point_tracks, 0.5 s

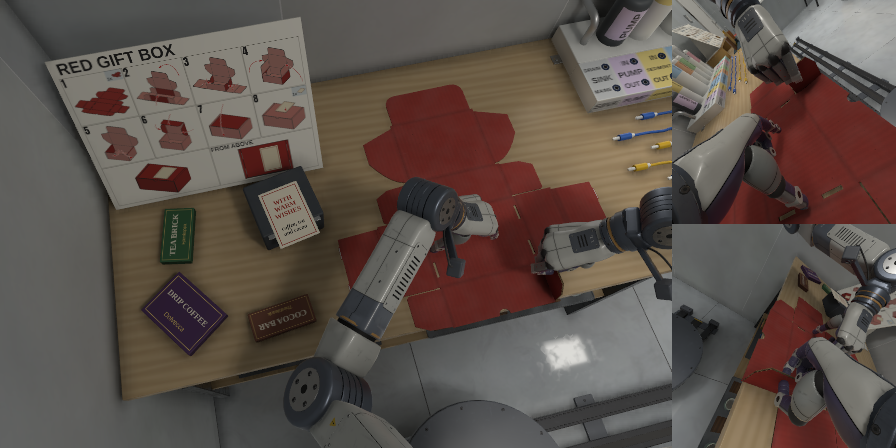R 387 85 916, 0 37 93, -100 7 -3, 0, tips 17 36 106, 19 50 108, 7 45 63, -10 43 56, -22 42 51. L 244 33 949, 0 37 93, -97 21 -9, 71, tips 15 12 123, 15 -105 124, 6 -43 74, -10 -40 66, -21 -39 60. Base. Camera 921, 0 -37 -93
0: (577.2, 248.2, 0.804)
1: (552.7, 269.0, 0.916)
2: (542.0, 269.8, 0.915)
3: (0.017, 0.036, 0.106)
4: (0.019, 0.050, 0.108)
5: (0.007, 0.045, 0.063)
6: (-0.010, 0.043, 0.056)
7: (-0.022, 0.042, 0.051)
10: (481.4, 216.3, 0.838)
11: (441.0, 245.7, 0.945)
12: (486.9, 235.5, 0.953)
13: (0.015, 0.012, 0.123)
14: (0.015, -0.105, 0.124)
15: (0.006, -0.043, 0.074)
16: (-0.010, -0.040, 0.066)
17: (-0.021, -0.039, 0.060)
base: (0.000, 0.000, 0.000)

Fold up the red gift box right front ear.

0: (576.6, 248.8, 0.807)
1: (552.4, 269.5, 0.919)
2: (541.7, 270.3, 0.918)
3: (0.020, 0.052, 0.097)
4: (0.023, 0.036, 0.096)
7: (-0.022, 0.041, 0.051)
10: (479.6, 221.6, 0.859)
11: (440.3, 250.2, 0.966)
12: (485.0, 239.4, 0.974)
13: (0.015, 0.011, 0.123)
14: (0.015, -0.104, 0.124)
15: (0.007, -0.043, 0.074)
